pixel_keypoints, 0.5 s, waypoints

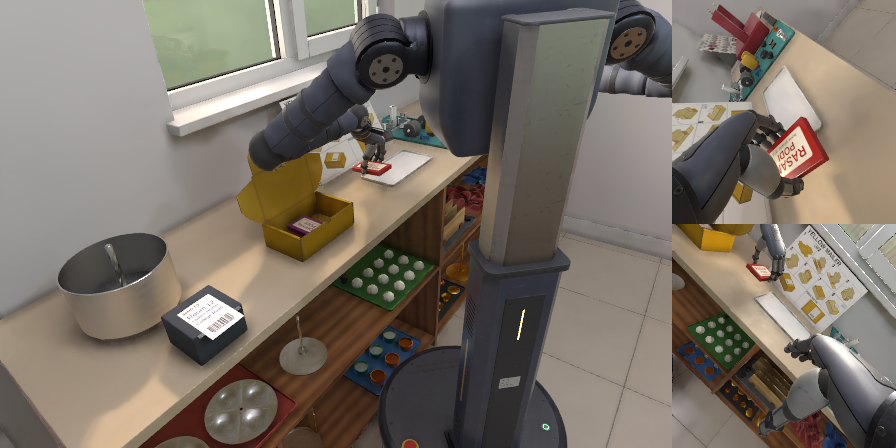R 514 -261 1331, -1 83 55, -91 -23 33, 96, tips 15 -12 123, 21 106 124, 4 106 125, -12 106 122, -28 102 103. L 111 -184 1369, -9 77 63, -61 45 -65, 65, tips 16 -9 125, 21 -88 126, 4 -89 126, -13 -84 122, -27 -85 109. Base. Camera 1433, -8 -85 -52

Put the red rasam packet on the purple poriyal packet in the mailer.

R675313500t500500500i500500500m500500500r500500500l500502499 L507382379494446387509431384t499484499i500509500m500507499r501500499 B500500500
